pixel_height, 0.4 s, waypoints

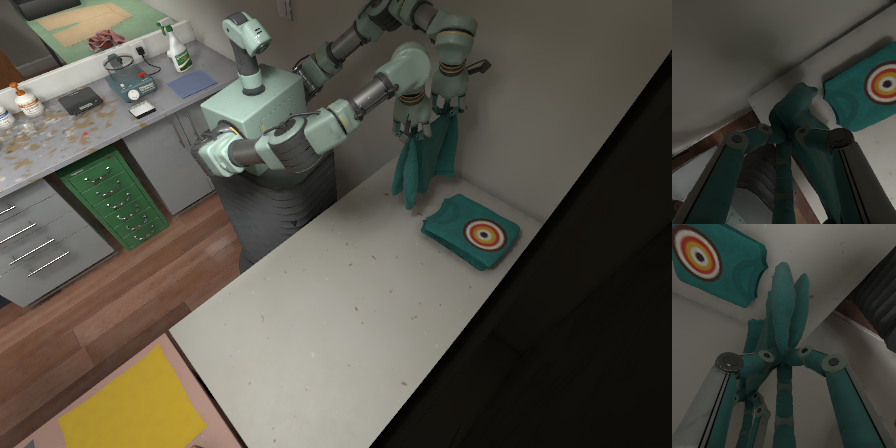R 172 589 755, 18 94 28, -68 -9 73, 2, tips 0 -10 143, 7 5 142, -7 5 143. L 275 586 851, 14 96 24, 68 8 -72, 0, tips 0 12 144, 4 -4 142, -6 -4 143. Base. Camera 901, -4 78 62, 100 6 0

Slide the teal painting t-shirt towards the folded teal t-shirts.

R412134313500500500521t500523485i473484476m527484475 L445110315500500500525t500477484i475516477m528516475
